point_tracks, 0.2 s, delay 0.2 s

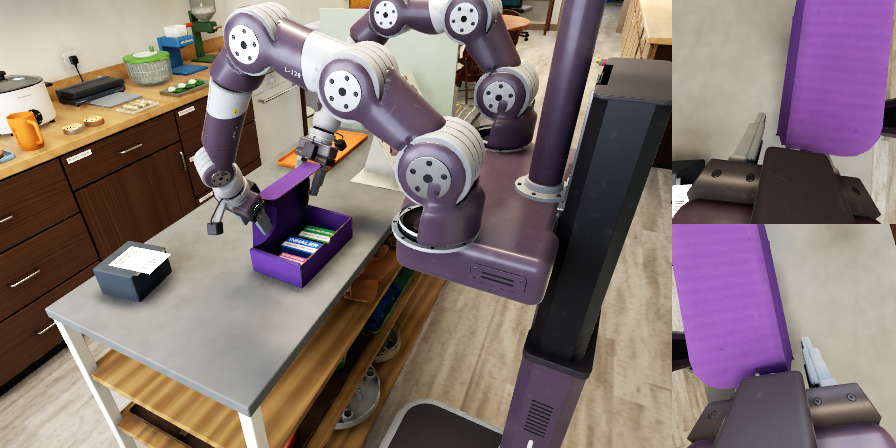R -81 -96 1171, -32 93 19, -84 -38 40, 48. L -184 -3 1032, 19 47 86, 84 37 -40, 50. Base. Camera 673, -5 -84 -53
0: (318.6, 142.1, 1.148)
1: (314.7, 190.7, 1.157)
2: (293.7, 181.8, 1.185)
10: (235.1, 194.3, 0.929)
11: (267.2, 227.6, 1.018)
12: (243.6, 216.2, 1.046)
base: (0.000, 0.000, 0.000)

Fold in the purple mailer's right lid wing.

0: (321.5, 141.0, 1.151)
1: (318.9, 190.2, 1.158)
2: (294.4, 179.5, 1.190)
10: (233.5, 195.2, 0.922)
11: (267.5, 229.4, 1.009)
12: (240.9, 216.5, 1.040)
